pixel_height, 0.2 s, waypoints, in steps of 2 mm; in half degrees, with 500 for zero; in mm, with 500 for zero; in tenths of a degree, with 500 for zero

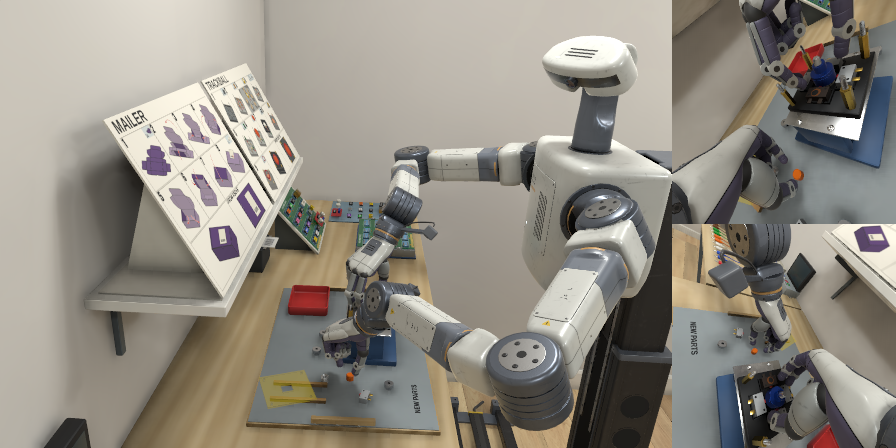R 86 601 1095, 0 100 0, -76 0 -66, 43, tips 14 18 124, 24 76 125, 6 76 125, -10 40 66, -22 39 59. L 39 682 969, 0 100 0, 75 0 -67, 13, tips 15 -27 124, 15 -68 125, 7 -43 67, -10 -42 59, -22 -40 54. Base. Camera 1579, 1 36 93, 100 -2 0

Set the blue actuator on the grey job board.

R368301487500500500499t500500500m500500500r500500500l500500500 L331359457500481500501t500500500i500501500m500500504r500501504l501501503 B500499500
